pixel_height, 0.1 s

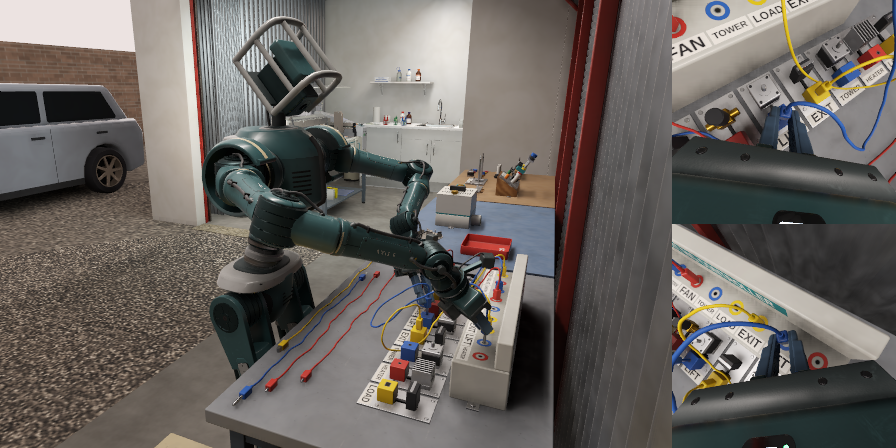R 306 475 893, 59 77 23, 36 0 -93, 14. L 234 525 1128, 23 78 -57, -93 1 -37, 14. Base. Camera 603, 0 28 96, 100 -1 0

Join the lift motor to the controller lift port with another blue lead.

R481331112500500500486 L425303062500500500486
